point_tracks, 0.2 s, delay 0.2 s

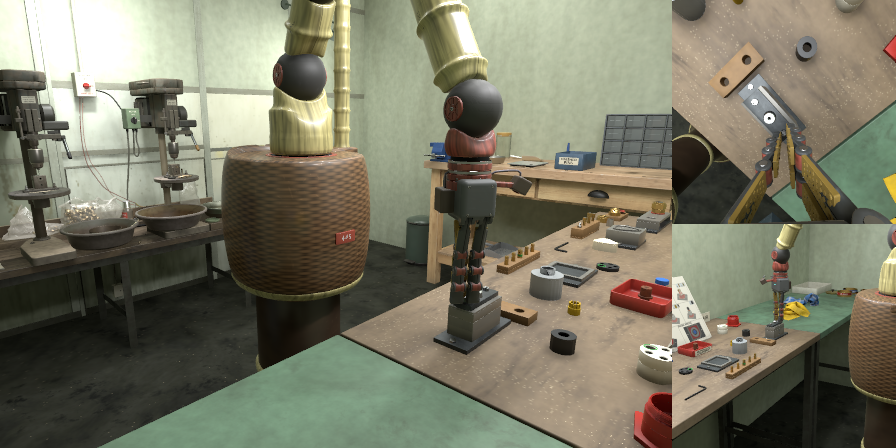R 200 104 706, 1 97 22, 9 22 -97, 8. Base. Camera 1174, -1 -97 -23
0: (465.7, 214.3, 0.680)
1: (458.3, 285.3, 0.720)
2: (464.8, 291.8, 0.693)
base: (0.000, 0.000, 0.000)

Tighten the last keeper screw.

0: (465.5, 214.2, 0.684)
1: (466.8, 283.8, 0.728)
2: (455.5, 291.7, 0.695)
